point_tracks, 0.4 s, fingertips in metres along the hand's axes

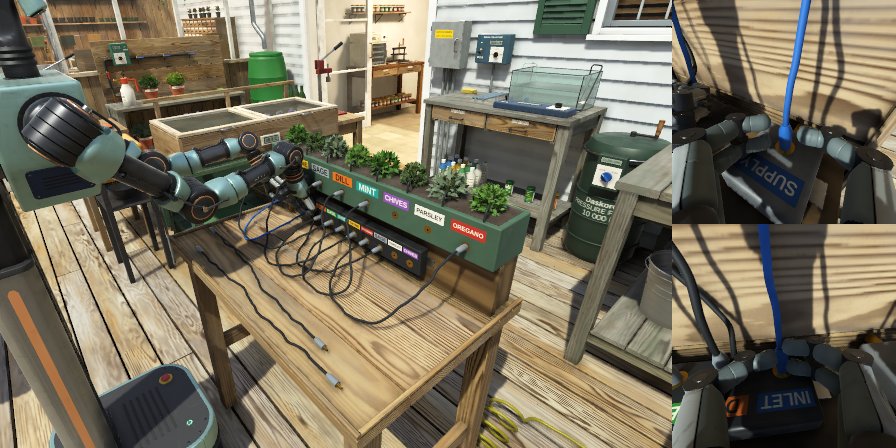R -102 -36 1318, 18 73 66, -66 -41 63, 5, tips 0 -14 130, 12 6 131, -12 9 131. L -195 -86 1414, 50 84 21, -55 12 83, 24, tips 0 21 129, 12 -20 130, -12 -20 131. Base. Camera 629, -3 -88 -47
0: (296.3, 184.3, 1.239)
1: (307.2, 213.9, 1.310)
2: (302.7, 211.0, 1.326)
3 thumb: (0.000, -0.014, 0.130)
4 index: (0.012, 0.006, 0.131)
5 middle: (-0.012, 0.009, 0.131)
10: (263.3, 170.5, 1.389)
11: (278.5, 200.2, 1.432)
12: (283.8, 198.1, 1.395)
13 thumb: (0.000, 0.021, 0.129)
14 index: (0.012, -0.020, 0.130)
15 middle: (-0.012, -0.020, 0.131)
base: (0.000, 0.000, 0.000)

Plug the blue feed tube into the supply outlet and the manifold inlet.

0: (296.5, 184.4, 1.240)
1: (306.7, 213.8, 1.313)
2: (303.1, 211.5, 1.325)
3 thumb: (0.000, -0.014, 0.128)
4 index: (0.012, 0.013, 0.130)
5 middle: (-0.012, 0.013, 0.129)
10: (263.2, 170.4, 1.389)
11: (278.4, 200.2, 1.431)
12: (283.7, 198.1, 1.395)
13 thumb: (0.000, 0.022, 0.129)
